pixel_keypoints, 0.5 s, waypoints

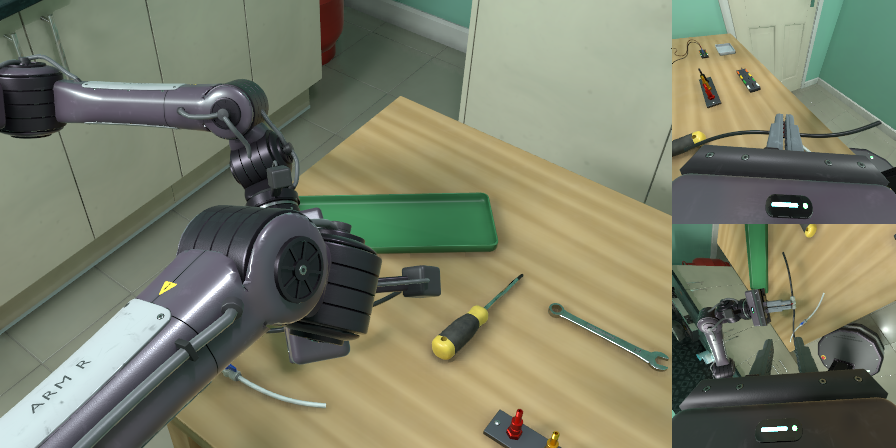R -38 70 751, -15 13 98, 17 98 -10, 30. L -43 107 963, 26 91 -32, -96 22 -17, 3. Camera 885, -2 -71 -71

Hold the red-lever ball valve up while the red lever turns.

R542716596508580547510642582 L477486497505571439519563440
